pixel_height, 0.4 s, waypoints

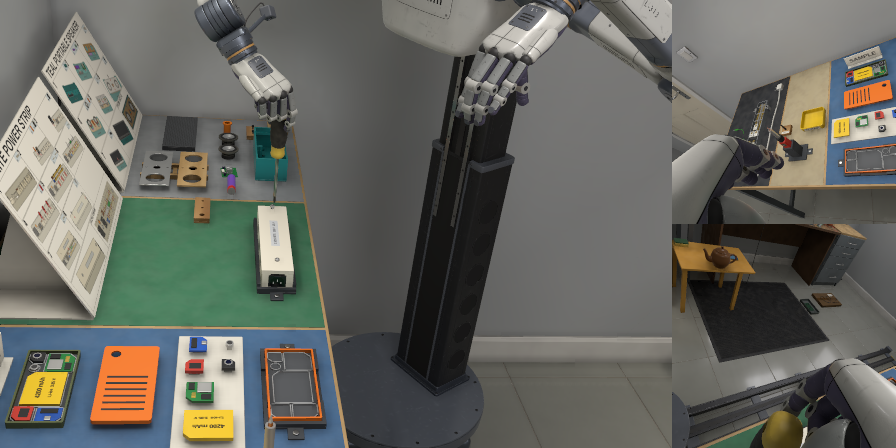R -51 607 1447, 16 97 17, 75 -1 -67, 14, tips 18 26 124, 18 67 125, 6 45 63, -10 43 56, -22 41 51. L 254 379 1037, 0 100 0, 78 0 62, 96, tips 15 12 123, 21 -106 124, 4 -106 125, -13 -107 122, -28 -104 102. Base. Camera 846, 5 49 87, 100 -10 0

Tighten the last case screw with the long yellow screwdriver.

R279122240500401500487t502525491i501477492m500500501r500499501l501500501 L494104466500500500500 B500501500
